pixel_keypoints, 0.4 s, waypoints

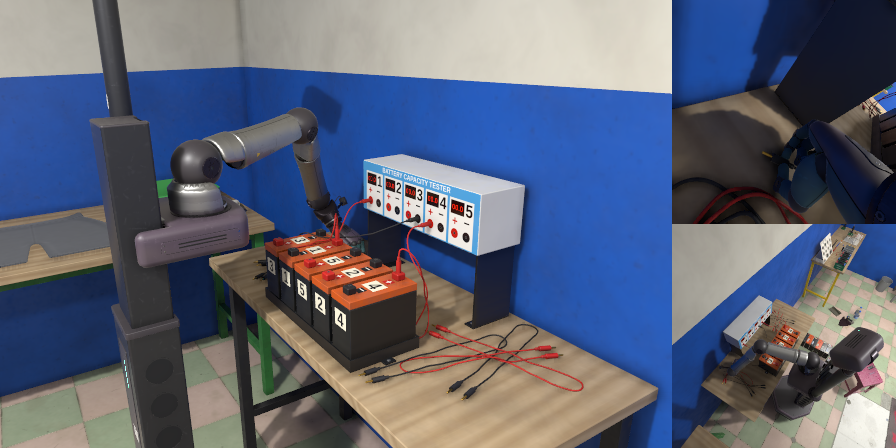R 56 121 1806, 6 93 36, 82 16 -55, 0, tips 17 35 106, 19 54 108, 6 44 67, -10 40 59, -21 40 53. Base. Camera 1502, -2 -95 -32

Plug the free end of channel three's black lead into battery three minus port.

R514495496513544496518546496t503522485i505477482m500500497r500501499l500501498 B500500500
